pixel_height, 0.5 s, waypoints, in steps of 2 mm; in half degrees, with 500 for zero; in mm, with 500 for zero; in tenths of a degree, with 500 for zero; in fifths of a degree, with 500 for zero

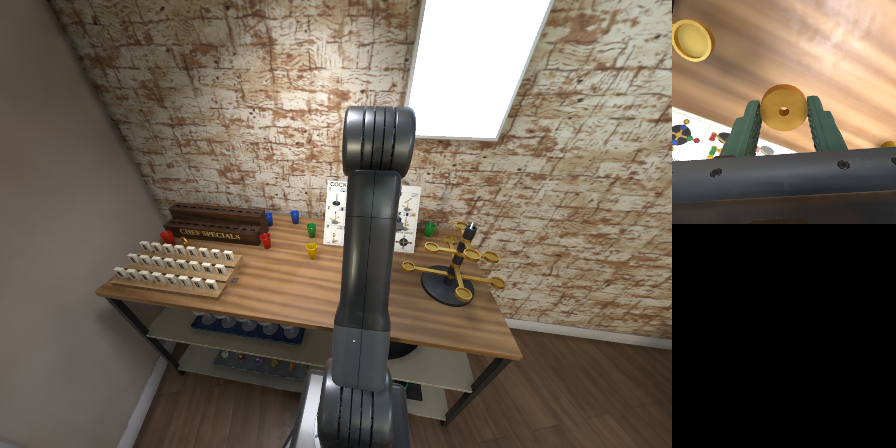R 162 541 623, 0 100 0, -93 0 -36, 41. Base. Head 9 36. Camera 1487, 0 58 81, 100 0 0

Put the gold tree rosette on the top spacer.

R432220537500500500493
